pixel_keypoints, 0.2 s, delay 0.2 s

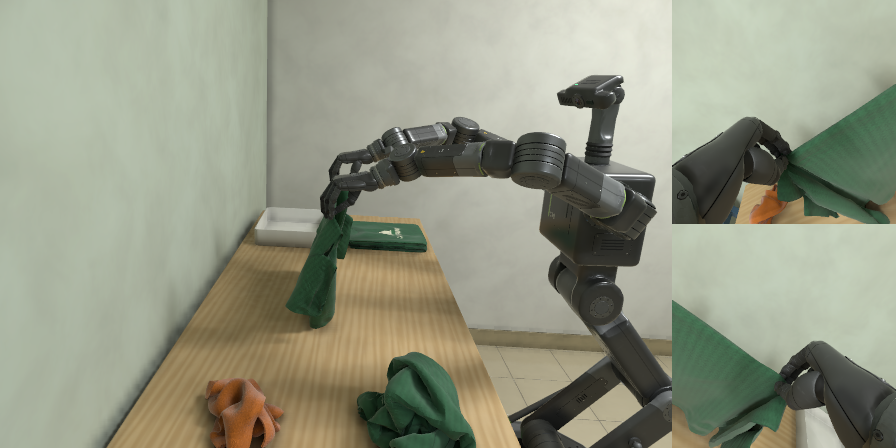R 7 -125 1585, -43 87 26, -90 -41 -13, 0, tips 17 44 122, 18 59 126, 4 56 125, -13 51 122, -28 53 109. L -7 -26 1257, -43 87 27, 90 41 11, 0, tips 11 -50 119, 22 -55 125, 3 -60 127, -13 -52 122, -28 -54 110. Base. Camera 678, 5 -96 -29

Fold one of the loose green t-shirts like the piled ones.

R532413508521466509514463509t503531481i502476490m500491495r500500500l500500500 L535450510521517510513513510t508477486i498518492m501514493r500500500l500500500 B500500500
